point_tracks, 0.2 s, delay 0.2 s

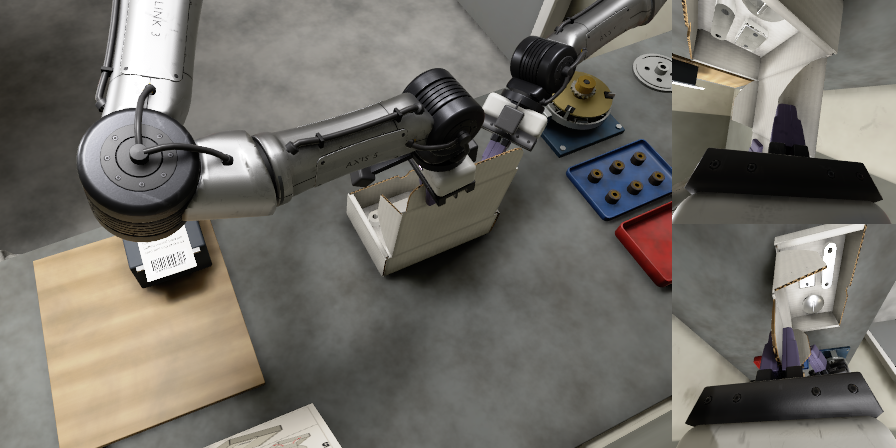R 140 -46 784, 13 45 88, -42 -78 46, 3. L 240 -92 896, -44 87 21, 83 49 -27, 0. Base. Camera 866, 2 -52 -85
0: (438.3, 139.1, 0.678)
1: (440.0, 195.7, 0.779)
2: (431.8, 183.5, 0.789)
10: (524.5, 95.5, 0.870)
11: (491.6, 167.9, 0.893)
12: (480.2, 162.2, 0.899)
base: (0.000, 0.000, 0.000)

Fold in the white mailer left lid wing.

0: (438.5, 139.1, 0.678)
1: (440.1, 194.8, 0.779)
2: (432.9, 183.9, 0.789)
10: (511.8, 101.1, 0.862)
11: (489.0, 177.4, 0.882)
12: (476.4, 173.0, 0.886)
